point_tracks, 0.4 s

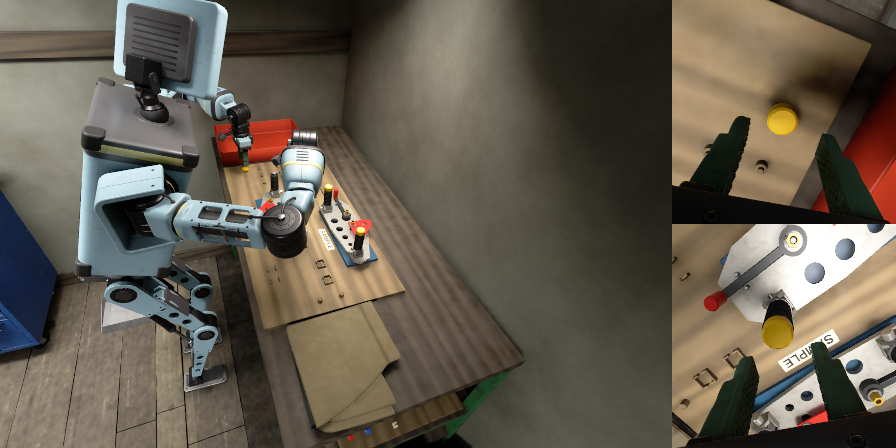R -106 -75 1117, -9 74 67, 0 -67 74, 42. L -398 -275 1500, -9 74 67, -47 -62 63, 52. Base. Camera 903, 9 -74 -67
0: (302.7, 168.2, 1.036)
1: (301.1, 205.9, 1.094)
2: (302.5, 193.8, 1.140)
10: (240.0, 133.7, 1.420)
11: (240.1, 154.9, 1.523)
12: (245.2, 163.4, 1.477)
base: (0.000, 0.000, 0.000)

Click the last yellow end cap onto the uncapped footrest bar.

0: (305.8, 172.1, 1.026)
1: (304.0, 210.1, 1.083)
2: (305.3, 197.8, 1.129)
10: (240.1, 133.7, 1.420)
11: (240.2, 154.9, 1.523)
12: (245.3, 163.4, 1.478)
